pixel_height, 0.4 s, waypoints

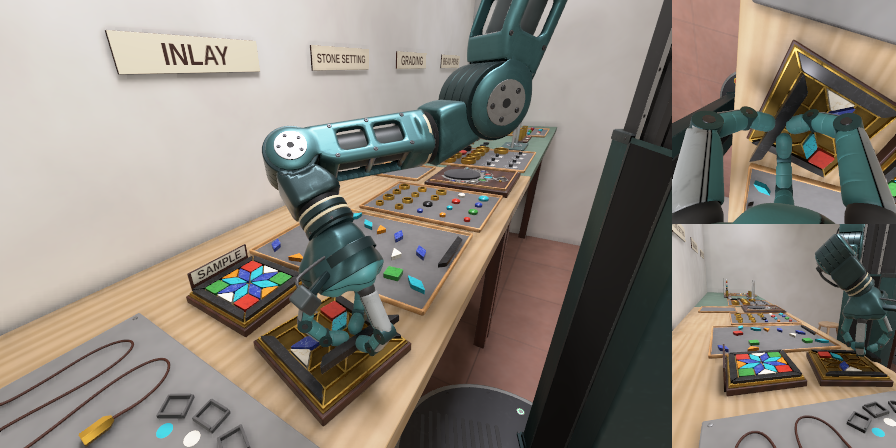R 6 308 311, 9 99 -9, -62 13 77, 14, tips 0 -20 137, 10 6 138, -12 7 135. Base. Camera 352, -2 41 91, 100 5 0

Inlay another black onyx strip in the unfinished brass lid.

R354359031498496499487t500505497i494495495m501498499 B500500500
